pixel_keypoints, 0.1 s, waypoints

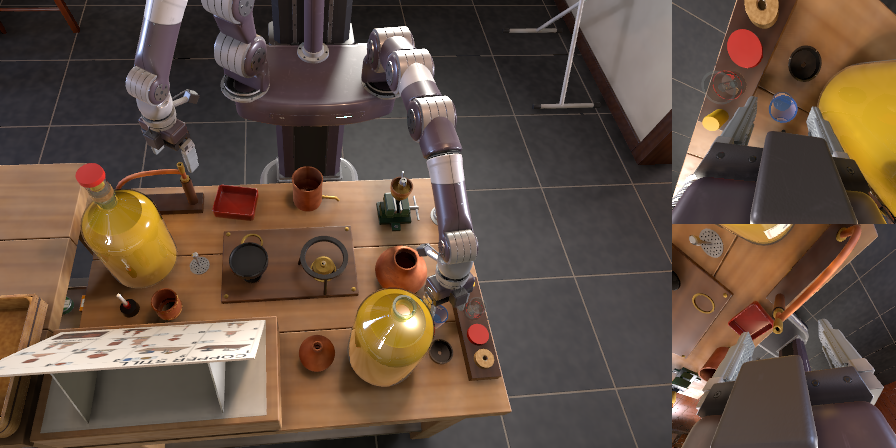R -385 -162 1128, -5 51 86, -87 -45 21, 94. L 250 199 1093, 4 69 72, -92 31 -25, 73. Base. Camera 1813, 6 -51 -86

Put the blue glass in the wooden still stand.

R326346500 L610584517587641516621621515 B500500500
